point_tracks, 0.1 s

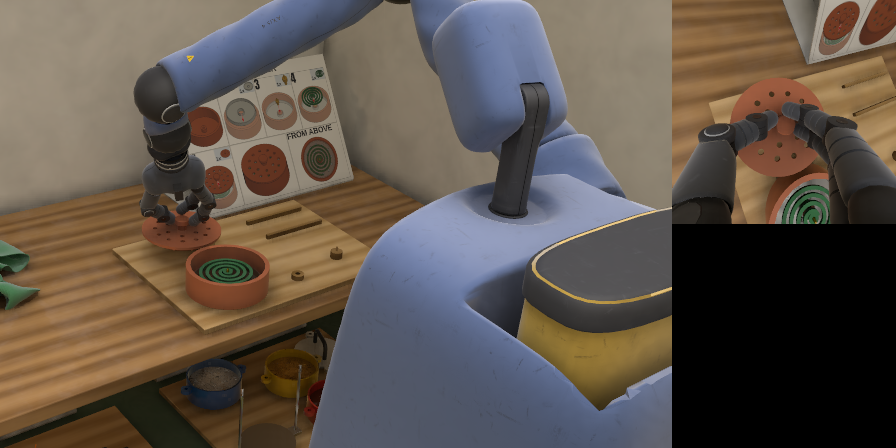R -296 -18 1783, -7 52 85, 96 -21 20, 12, tips 0 -19 176, 15 6 176, -15 23 178. Base. Camera 912, 9 -89 -45
0: (173.4, 177.7, 1.680)
1: (170.2, 215.1, 1.779)
2: (186.7, 211.6, 1.786)
3: (0.000, -0.019, 0.176)
4: (0.015, 0.006, 0.176)
5: (-0.015, 0.023, 0.178)
base: (0.000, 0.000, 0.000)

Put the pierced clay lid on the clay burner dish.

0: (180.8, 170.0, 1.652)
1: (180.5, 207.8, 1.752)
2: (191.1, 205.5, 1.756)
3: (0.000, -0.011, 0.173)
4: (0.015, 0.004, 0.176)
5: (-0.015, 0.014, 0.175)
